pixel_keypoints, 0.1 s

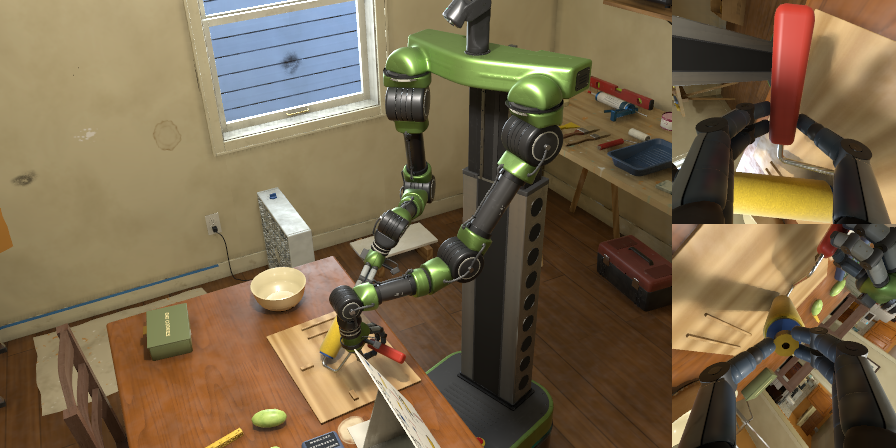R 66 211 2070, -46 87 -17, 6 -16 -98, 17, tips 0 -17 144, 12 16 145, -12 17 146. L 116 352 1953, 54 35 76, -43 90 -11, 23, tips 0 20 144, 12 -20 146, -12 -21 146. Base. Camera 2166, -8 -86 -51

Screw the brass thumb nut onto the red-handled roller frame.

R539550498523603495519600504t500526488i500478490m500477489 L518666500537686500541673499t500472487i500525490m500523491 B500500500
